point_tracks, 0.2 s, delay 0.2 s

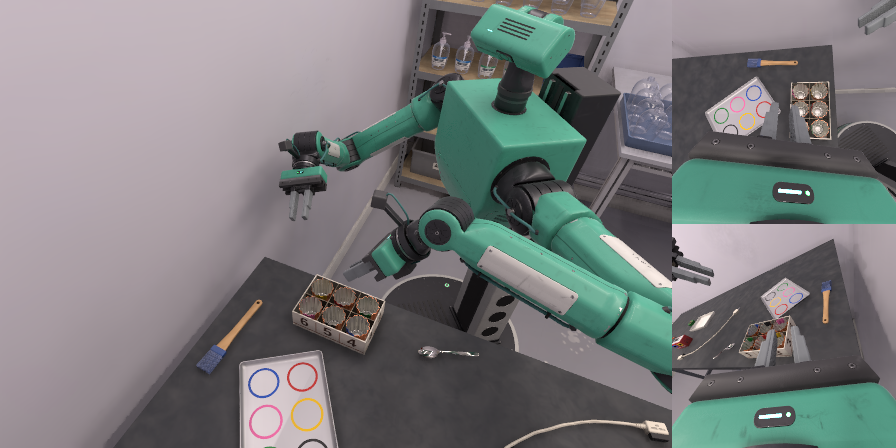R -89 -23 995, -8 89 -45, -94 8 32, 22. L 34 88 768, -66 43 62, 50 -37 78, 17. Camera 1708, 2 -73 -69
0: (303.6, 172.1, 1.049)
1: (305.9, 212.9, 0.989)
2: (290.2, 214.3, 1.002)
10: (402.1, 244.8, 0.693)
11: (357.8, 265.6, 0.782)
12: (348.6, 274.7, 0.753)

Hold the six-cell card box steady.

0: (303.8, 185.8, 1.037)
1: (306.0, 229.5, 0.984)
2: (291.0, 230.8, 1.001)
10: (374.9, 241.9, 0.741)
11: (349.0, 267.9, 0.838)
12: (336.6, 274.7, 0.814)
